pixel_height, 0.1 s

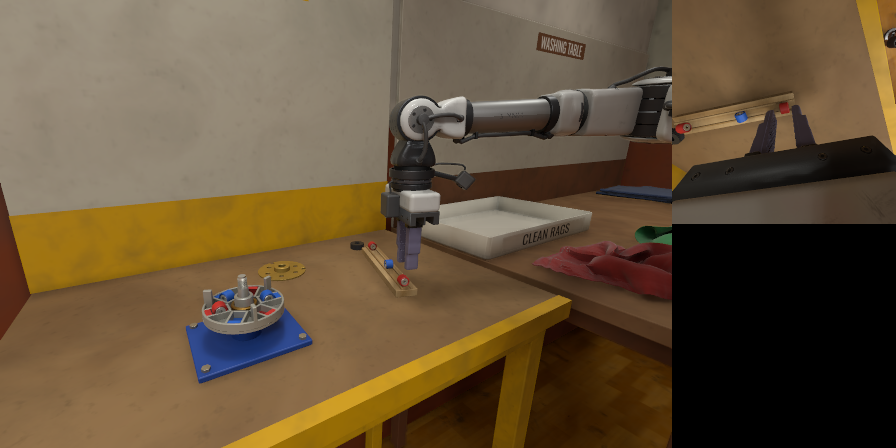R 120 203 519, 1 100 1, 20 1 -98, 23. Base. Camera 265, 0 26 96, 100 0 0

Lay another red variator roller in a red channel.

R406258061 B500500500
